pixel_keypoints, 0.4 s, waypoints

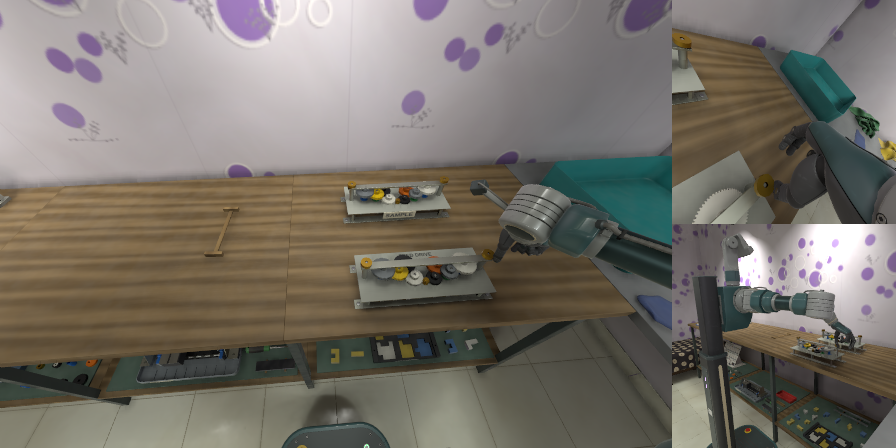R 390 63 583, 0 67 75, 85 -39 35, 45, tips 10 21 124, 24 81 125, 6 80 125, -10 41 66, -21 39 59. Base. Camera 589, 0 -67 -74

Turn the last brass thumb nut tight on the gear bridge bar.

R682481514645545508665524516t504487501i500500500m500500500r500500499l500500500 B500500501
